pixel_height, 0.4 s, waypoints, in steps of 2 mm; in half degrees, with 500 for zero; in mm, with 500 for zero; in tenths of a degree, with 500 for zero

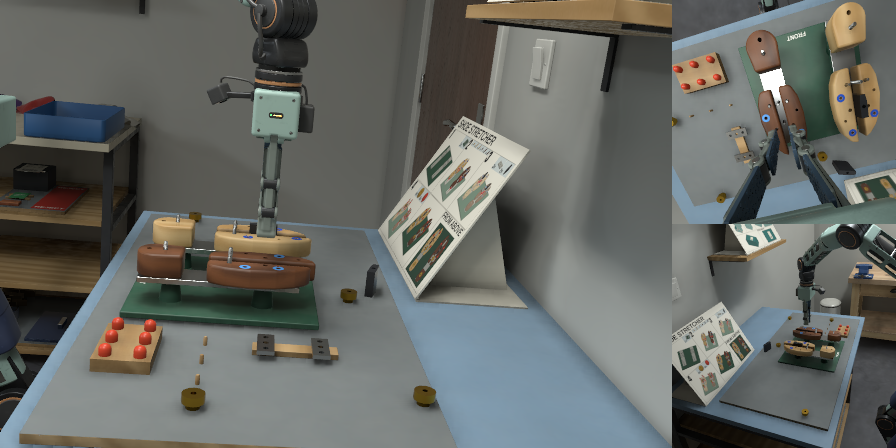R -68 277 1060, 0 100 0, -8 0 100, 20. Base. Camera 1229, 3 25 97, 99 -10 0

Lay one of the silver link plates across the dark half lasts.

R266219476 B500441500
